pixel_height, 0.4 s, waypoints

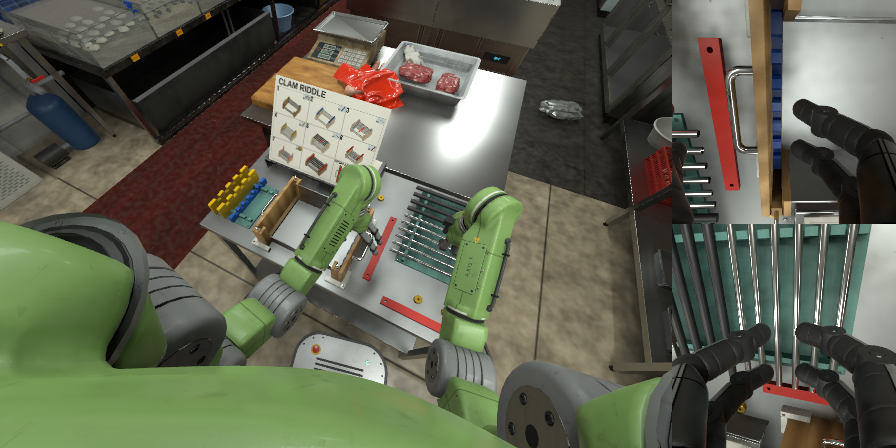R 333 643 322, 12 96 25, -42 27 -86, 18, tips 18 -17 146, 18 17 146, -18 17 146, -18 -17 146. L 45 670 347, -2 100 1, -89 -2 46, 86, tips 18 14 146, 18 -88 140, -18 -87 140, -18 13 146. Base. Head 13 60. Camera 789, 0 87 50, 100 0 0

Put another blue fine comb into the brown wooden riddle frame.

R449238147500500500499t500500500i500500500m500500500r500500500 L328223128503500506470t500503500i500535507m500534507r500504500 B500500500 E499499
